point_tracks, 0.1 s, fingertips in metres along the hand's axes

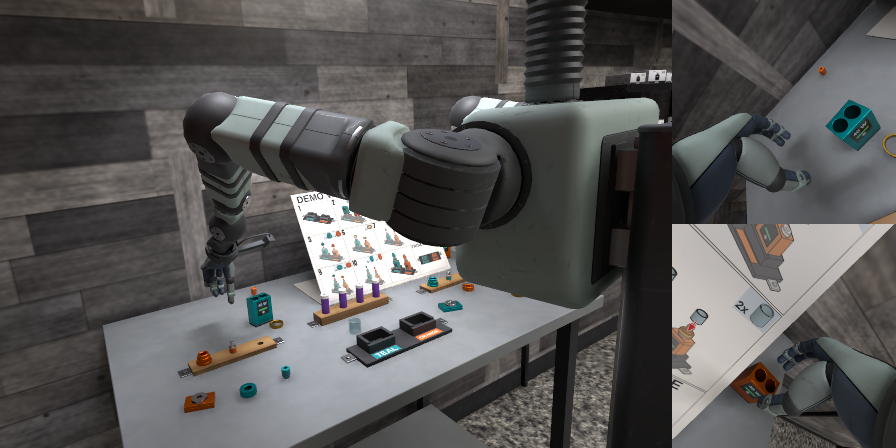R 330 19 1336, 7 97 24, -30 -21 93, 48, tips 13 9 105, 20 70 105, 5 69 105, -8 34 55. L -244 155 939, 7 97 24, 63 14 -76, 48, tips 13 -9 105, 20 -70 105, 5 -70 105, -9 -34 56. Base. Camera 451, -7 -97 -24
0: (440.4, 191.1, 1.307)
1: (446.7, 231.5, 1.304)
2: (435.1, 226.8, 1.367)
3 thumb: (0.013, 0.009, 0.105)
4 index: (0.020, 0.070, 0.105)
5 middle: (0.005, 0.069, 0.105)
6 ring: (-0.008, 0.034, 0.055)
10: (216.0, 241.1, 0.910)
11: (230.4, 297.8, 0.913)
12: (217.0, 289.6, 0.964)
13 thumb: (0.013, -0.009, 0.105)
14 index: (0.020, -0.070, 0.105)
15 middle: (0.005, -0.070, 0.105)
16 ring: (-0.009, -0.034, 0.056)
base: (0.000, 0.000, 0.000)

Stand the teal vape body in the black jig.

0: (440.4, 191.0, 1.307)
1: (446.7, 231.4, 1.304)
2: (435.1, 226.7, 1.367)
4 index: (0.020, 0.069, 0.105)
6 ring: (-0.008, 0.034, 0.056)
10: (221.0, 240.0, 0.915)
11: (235.4, 296.3, 0.918)
12: (221.8, 288.2, 0.970)
14 index: (0.020, -0.069, 0.105)
15 middle: (0.005, -0.069, 0.105)
16 ring: (-0.008, -0.034, 0.056)
